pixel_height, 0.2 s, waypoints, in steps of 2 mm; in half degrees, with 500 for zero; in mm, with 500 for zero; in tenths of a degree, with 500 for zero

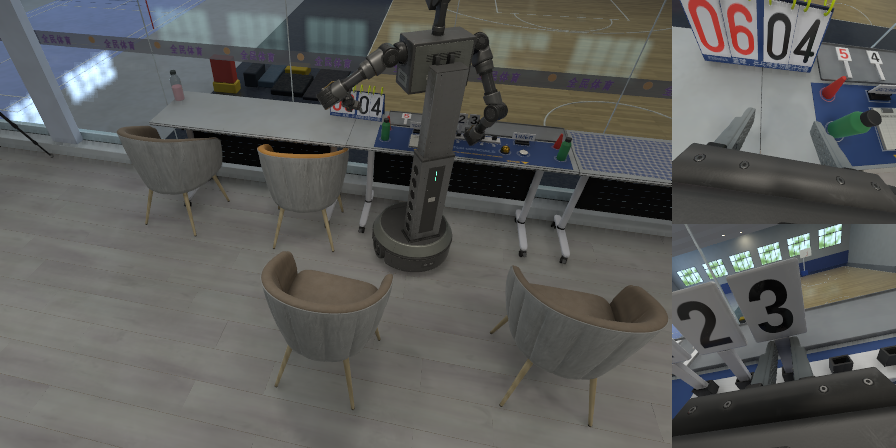R 900 1428 2541, 22 19 96, 97 0 -22, 19. L 117 1307 2569, 29 71 64, 91 0 -42, 78. Base. Camera 2269, 0 67 74, 100 0 0

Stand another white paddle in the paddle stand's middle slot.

R472127420500500500523 L354108481
